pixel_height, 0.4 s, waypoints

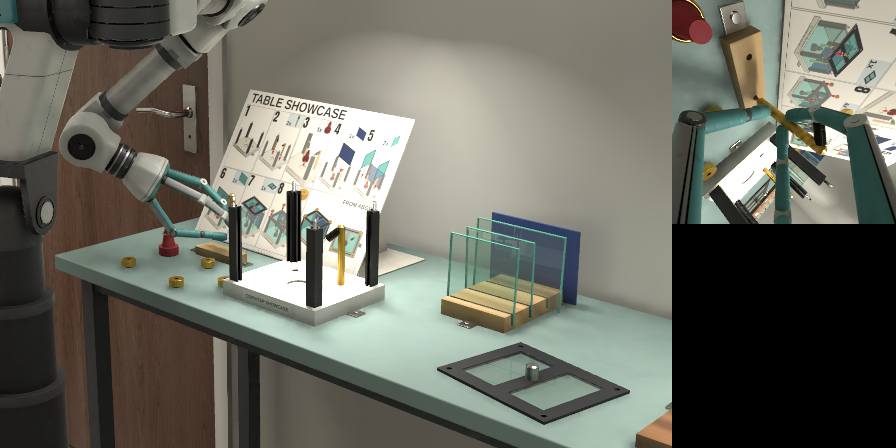R -184 567 1913, 83 54 12, 54 -84 5, 17, tips 0 -24 199, 10 3 198, -10 3 198. Base. Camera 637, 0 28 96, 100 -1 0

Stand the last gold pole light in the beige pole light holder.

R228228062500500500485i490499497m510499497 B500500500
